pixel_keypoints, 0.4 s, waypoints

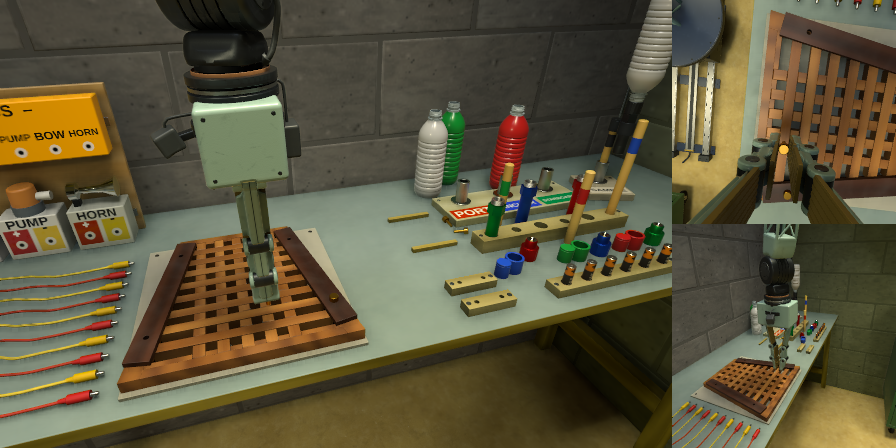R -95 74 523, 3 86 51, -25 -48 84, 12. Base. Camera 429, -2 -87 -50

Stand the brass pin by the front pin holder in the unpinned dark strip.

R307477468330608480332593462 B500500500
